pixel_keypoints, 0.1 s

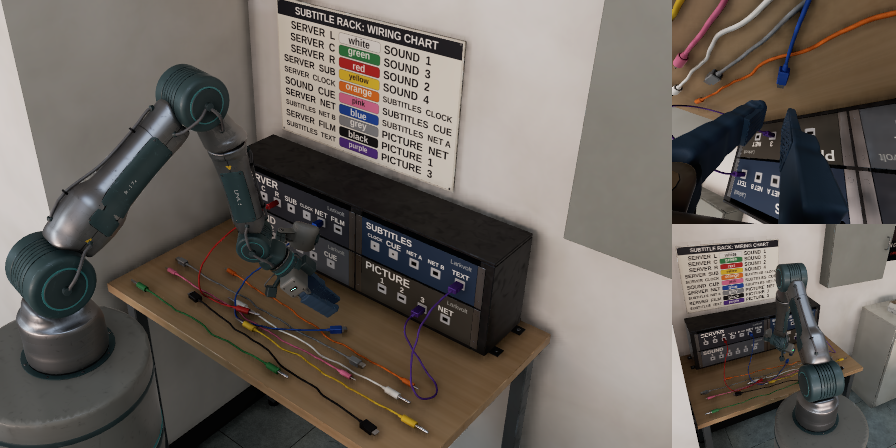R -10 179 1794, 67 58 45, -2 -60 80, 23. Base. Camera 1170, -1 -85 -52

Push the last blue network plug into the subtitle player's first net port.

R460574502496627501496608501 B500500500
